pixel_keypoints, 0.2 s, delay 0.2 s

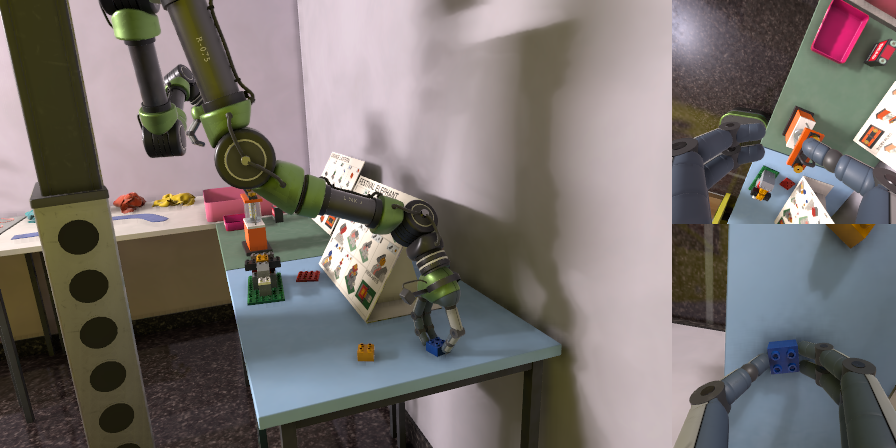R 200 229 912, 5 96 28, -54 -21 81, 29, tips 0 -23 146, 12 22 147, -12 23 147. L -443 -274 1624, 6 97 25, 82 -19 53, 35, tips 0 26 129, 12 -26 131, -12 -26 131. Base. Camera 492, -6 -96 -26

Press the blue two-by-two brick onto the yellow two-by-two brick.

R601588500606677508594667492t500526488i500480492m500480492 L369330500380381498368383502t500499500i500500499m500500499 B500500500
